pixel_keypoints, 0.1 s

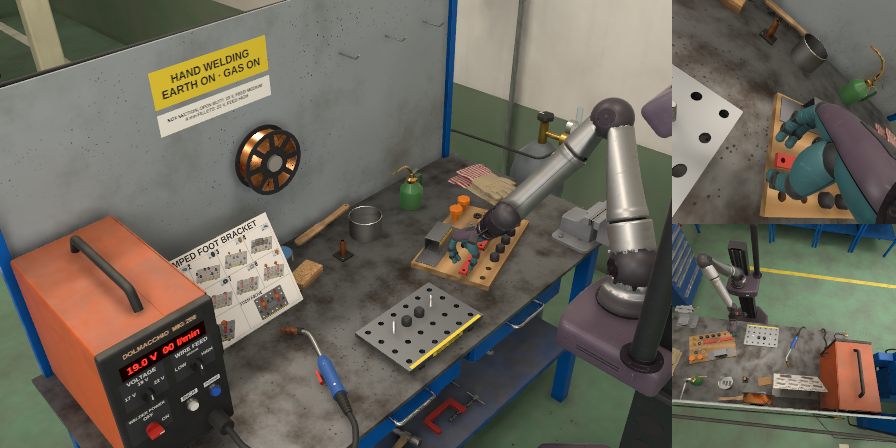R 366 109 1979, 4 82 57, -68 -39 62, 36, tips 16 22 124, 24 72 125, 6 72 125, -10 40 66, -21 39 60. Base. Camera 1332, -5 -82 -57

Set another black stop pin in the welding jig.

R642489519645545519633535516t500500500i500501500m500500500r500500499l500500500
